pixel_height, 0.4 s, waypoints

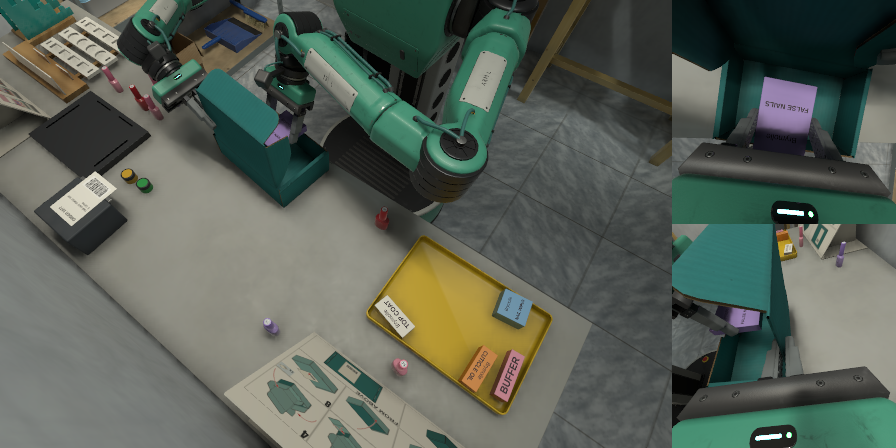R -270 619 568, 65 52 -55, -65 0 -76, 6. L -127 646 572, -26 93 -28, -72 0 70, 68. Base. Camera 752, -1 89 46, 100 1 0

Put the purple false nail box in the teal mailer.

R213121133501500501494 L259119101500500501495 B500500500
